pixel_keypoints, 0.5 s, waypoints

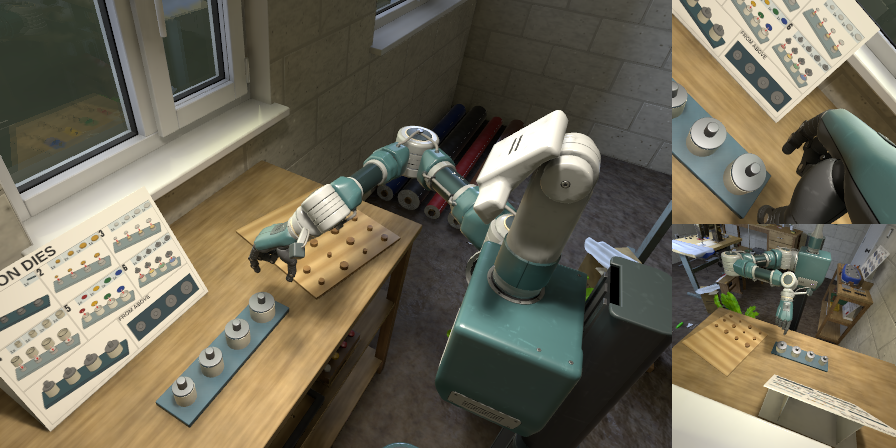R -136 104 980, -7 76 65, -95 -24 18, 39, tips 15 9 124, 15 84 126, 7 43 74, -10 40 66, -22 39 59. Base. Camera 889, 6 -76 -65

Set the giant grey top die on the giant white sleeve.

R455508476470577477441565479t500500500i500500500m500500500r500500499l500500500 B500500500
